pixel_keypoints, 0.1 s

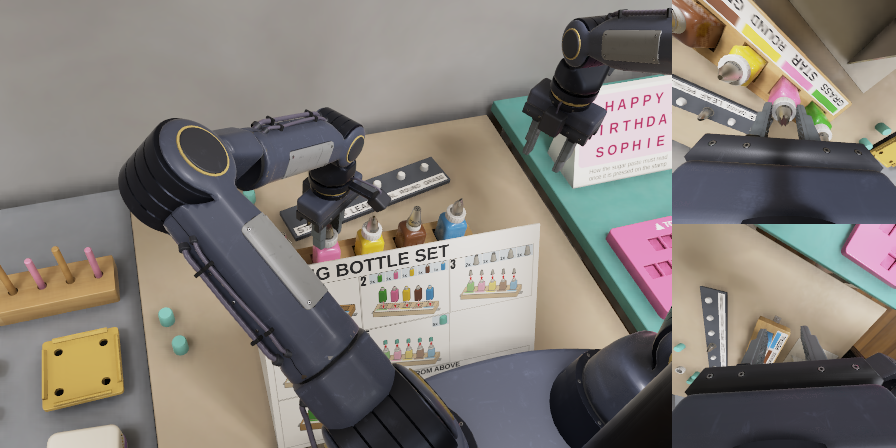R 349 -115 1041, -6 63 78, 73 56 -40, 47. L -15 17 1056, -5 63 78, -62 59 -52, 34. Base. Camera 951, 5 -63 -78

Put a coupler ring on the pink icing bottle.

R730313500 L495443501474523504507504498 B500500500
